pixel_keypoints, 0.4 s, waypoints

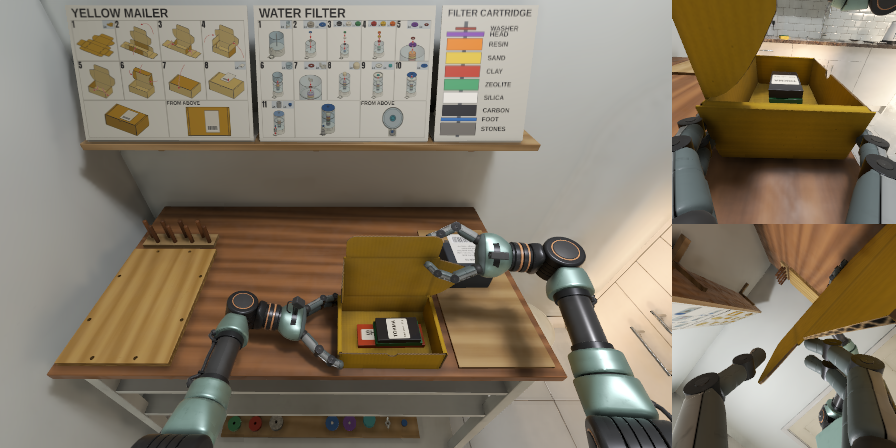R 205 58 633, -98 -6 20, -7 99 -8, 42, tips 0 -29 144, 12 30 146, -12 30 146. L 10 252 717, 96 22 16, -3 66 -75, 126, tips 0 84 140, 12 -81 142, -12 -79 143. Base. Head 0 41. Camera 1563, 0 -75 -66

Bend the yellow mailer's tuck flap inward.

R656550500596526485594562514t500505500i500495500m500495500 L454642500502700500504615500t500471509i500514505m500530508 B500500500
